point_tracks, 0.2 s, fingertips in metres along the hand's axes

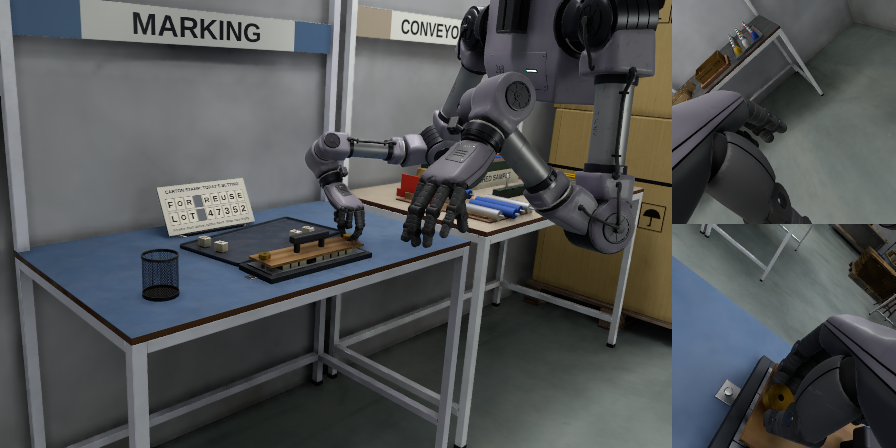R 34 27 1637, -5 96 26, 71 22 -67, 22, tips 15 28 124, 22 65 125, 5 65 125, -11 40 65, -27 37 59. L 154 9 925, -6 97 25, 76 -12 63, 96, tips 15 12 123, 26 -105 124, 5 -106 125, -16 -106 122, -40 -102 103. Base. Camera 501, 5 -96 -26
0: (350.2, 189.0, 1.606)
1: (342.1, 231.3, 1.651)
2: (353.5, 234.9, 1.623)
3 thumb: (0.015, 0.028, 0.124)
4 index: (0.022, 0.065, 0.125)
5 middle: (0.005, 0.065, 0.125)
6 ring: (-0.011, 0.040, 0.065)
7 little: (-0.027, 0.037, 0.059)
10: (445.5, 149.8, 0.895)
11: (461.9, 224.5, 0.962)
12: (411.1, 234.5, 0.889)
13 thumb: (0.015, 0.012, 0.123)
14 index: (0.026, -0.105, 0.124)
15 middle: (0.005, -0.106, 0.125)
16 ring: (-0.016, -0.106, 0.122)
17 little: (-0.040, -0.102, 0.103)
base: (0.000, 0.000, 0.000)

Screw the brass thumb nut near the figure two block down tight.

0: (350.2, 189.0, 1.606)
1: (344.5, 231.9, 1.647)
2: (351.0, 234.3, 1.628)
3 thumb: (0.016, 0.043, 0.120)
4 index: (0.021, 0.056, 0.123)
5 middle: (0.005, 0.057, 0.122)
6 ring: (-0.011, 0.040, 0.062)
7 little: (-0.027, 0.037, 0.056)
10: (445.5, 149.8, 0.895)
11: (461.8, 224.4, 0.962)
12: (411.0, 234.4, 0.889)
